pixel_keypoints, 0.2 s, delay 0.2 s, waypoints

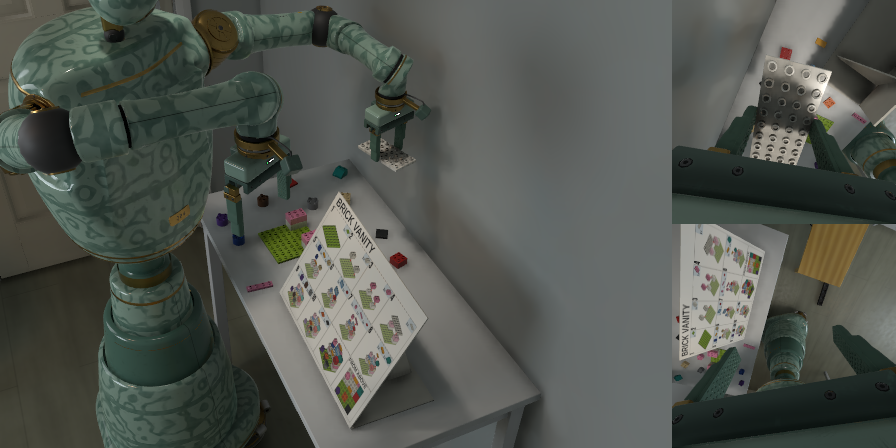R -123 -24 1268, -1 78 63, -57 51 -64, 110. L 117 -170 1761, -2 77 64, -76 41 -51, 63. Base. Camera 1302, 2 -77 -63

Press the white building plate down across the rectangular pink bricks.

R422390498449451498399511498 L553322498538398500561381497 B491506505
